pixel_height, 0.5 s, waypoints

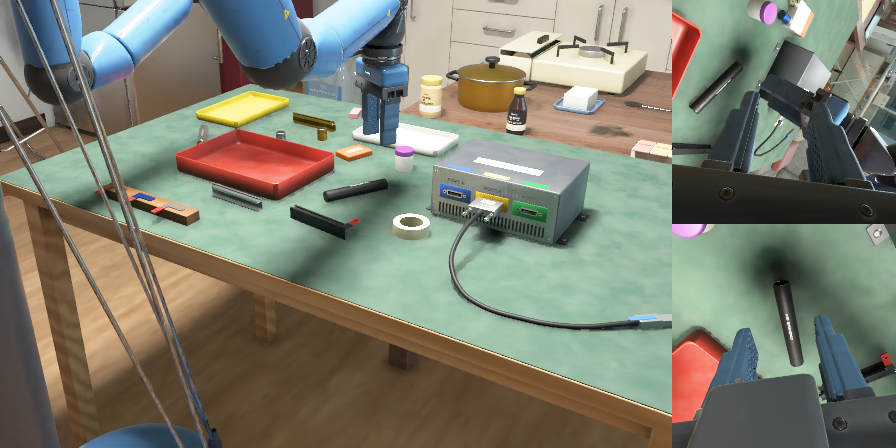R 73 431 1210, 0 100 0, 46 0 -89, 48. L -68 325 1310, 81 57 -17, 57 -82 -2, 40. Base. Camera 541, 0 45 89, 100 0 0

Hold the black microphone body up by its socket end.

R378159059500500500500 L298085164 B500500500
